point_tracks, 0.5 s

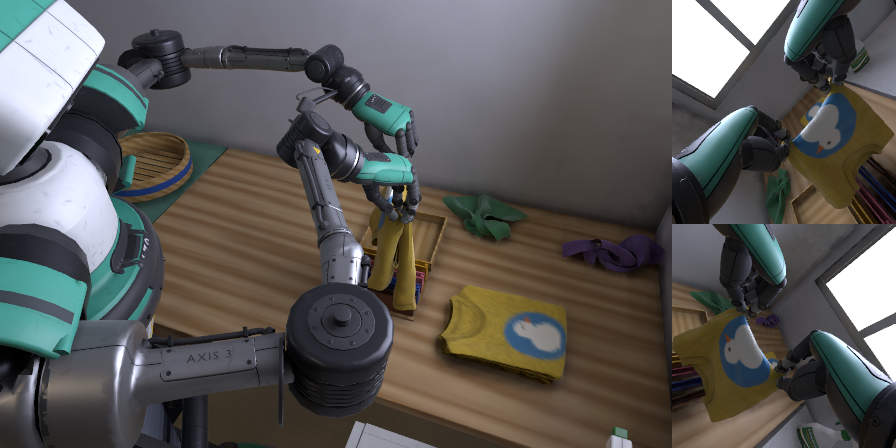R 99 -23 851, 29 75 60, 89 -45 13, 0, tips 10 37 124, 22 50 126, 8 55 129, -13 47 122, -28 49 110. L 112 -106 948, 28 76 59, -81 -14 57, 0, tips 15 -50 121, 24 -59 127, 4 -41 122, -13 -47 121, -27 -49 109. Base. Camera 1680, -3 -76 -65
0: (378.3, 147.6, 0.779)
1: (390.3, 211.5, 0.850)
2: (401.1, 206.0, 0.852)
3: (0.010, 0.037, 0.124)
4: (0.022, 0.050, 0.126)
5: (0.008, 0.055, 0.129)
6: (-0.013, 0.047, 0.122)
7: (-0.028, 0.049, 0.110)
10: (381.0, 106.2, 0.878)
11: (391.5, 164.2, 0.954)
12: (401.1, 165.1, 0.943)
13: (0.015, -0.050, 0.121)
14: (0.024, -0.059, 0.127)
15: (0.004, -0.041, 0.122)
16: (-0.013, -0.047, 0.121)
17: (-0.027, -0.049, 0.109)
base: (0.000, 0.000, 0.000)

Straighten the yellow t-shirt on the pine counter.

0: (378.0, 147.9, 0.777)
1: (390.1, 211.8, 0.848)
2: (400.7, 206.4, 0.851)
3: (0.019, 0.072, 0.107)
4: (0.019, 0.030, 0.116)
5: (0.005, 0.038, 0.120)
10: (380.7, 106.2, 0.876)
11: (391.3, 164.2, 0.953)
12: (400.9, 165.1, 0.941)
13: (0.020, -0.073, 0.107)
14: (0.019, -0.035, 0.116)
15: (0.005, -0.040, 0.120)
base: (0.024, -0.004, -0.210)
